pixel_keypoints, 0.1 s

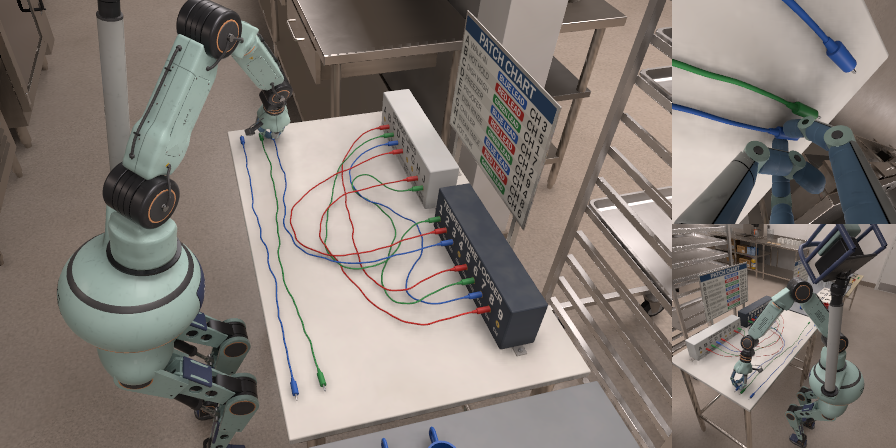R -188 -264 1779, -12 38 92, -25 -91 34, 17, tips 0 28 101, 11 2 143, -11 1 143. Base. Camera 1037, 0 -73 -68

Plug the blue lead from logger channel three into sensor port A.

R437332498437370500435360497t500500500i481498489m518499489
